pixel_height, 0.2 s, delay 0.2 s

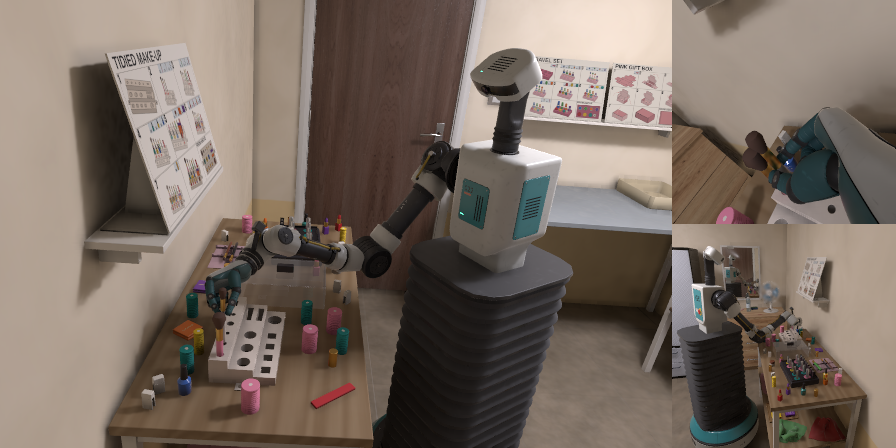R -203 604 891, 20 44 -88, -97 0 -22, 0, tips 16 36 125, 16 57 126, 7 45 65, -10 42 58, -21 41 53. Base. Camera 751, 3 39 92, 100 -8 0

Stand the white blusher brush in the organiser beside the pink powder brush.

R223311143t501505499i501494498m500500499r500501499l501500500 B500500500
